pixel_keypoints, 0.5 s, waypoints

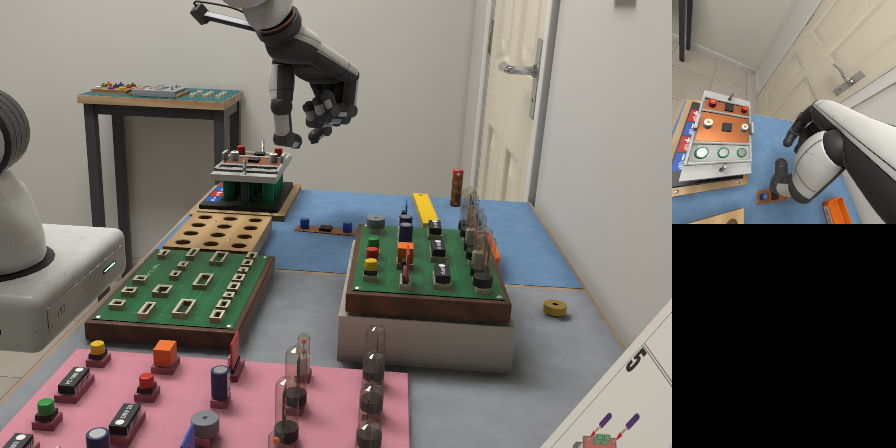R -46 -120 1099, 1 95 31, 59 -26 76, 13, tips 25 42 155, 25 91 156, 9 62 105, -14 57 94, -30 55 85. Base. Camera 338, 4 -95 -31

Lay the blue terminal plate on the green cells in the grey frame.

R503287459501411456503404463t500500500i500500500m500500500r500500499l500500500 B500500500
